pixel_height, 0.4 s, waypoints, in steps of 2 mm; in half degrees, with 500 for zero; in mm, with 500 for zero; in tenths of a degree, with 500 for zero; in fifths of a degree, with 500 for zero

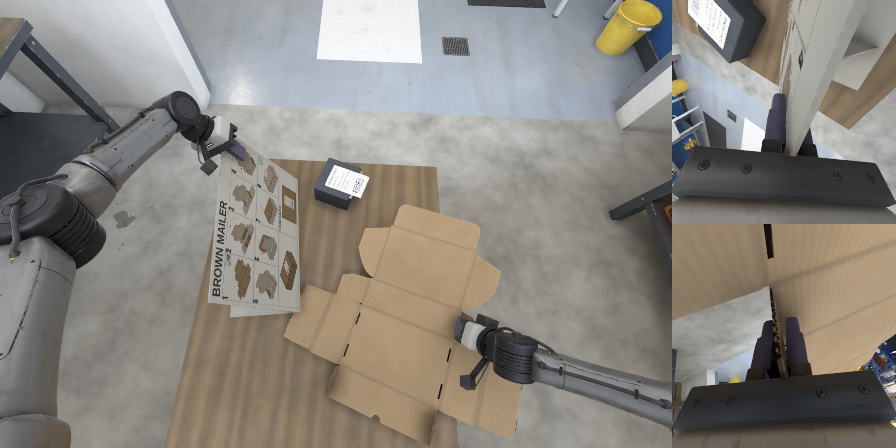R 315 794 52, -16 91 38, -94 -26 23, 9. L -248 650 461, 50 86 3, -86 50 -5, 3. Base. Head 3 68. Camera 1670, 0 92 38, 100 0 0

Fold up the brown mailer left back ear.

R459320436507486528491 L246162499500506498497 B500500500
